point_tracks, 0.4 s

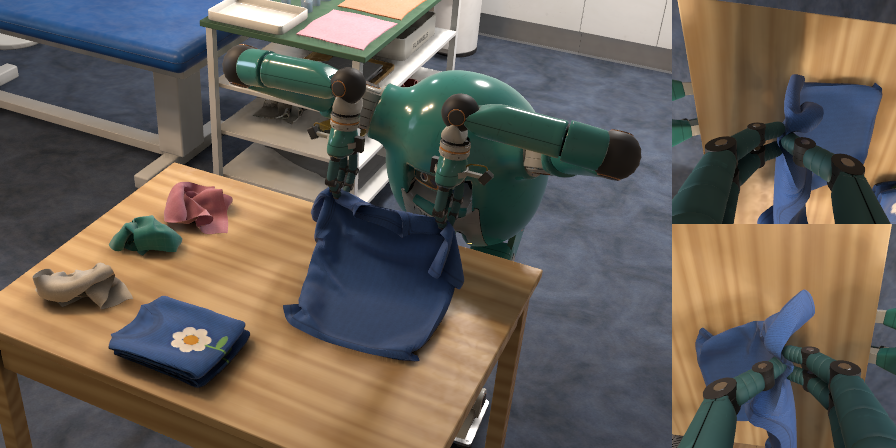R 5 -68 1990, -8 89 44, 44 -36 82, 0, tips 0 -6 143, 12 6 145, -12 7 145. L 217 -4 1906, -9 89 45, -44 37 -82, 0, tips 0 5 142, 12 -7 144, -12 -7 145. Base. Camera 1978, 2 -84 -55
0: (342.4, 137.8, 1.937)
1: (335.3, 192.5, 1.981)
2: (339.5, 189.3, 1.998)
3: (0.000, -0.006, 0.143)
4: (0.012, 0.006, 0.145)
5: (-0.012, 0.007, 0.145)
10: (450.8, 166.4, 1.852)
11: (440.6, 222.7, 1.898)
12: (444.1, 219.1, 1.914)
13: (0.000, 0.005, 0.142)
14: (0.012, -0.007, 0.144)
15: (-0.012, -0.007, 0.145)
base: (0.000, 0.000, 0.000)

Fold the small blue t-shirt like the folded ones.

0: (338.7, 122.4, 1.889)
1: (327.4, 180.3, 1.918)
2: (331.6, 178.5, 1.936)
3: (0.000, 0.016, 0.129)
4: (0.012, -0.012, 0.135)
5: (-0.012, -0.012, 0.135)
10: (450.1, 150.8, 1.804)
11: (436.5, 210.9, 1.834)
12: (440.0, 208.6, 1.852)
13: (0.000, -0.016, 0.129)
14: (0.012, 0.010, 0.135)
15: (-0.012, 0.011, 0.136)
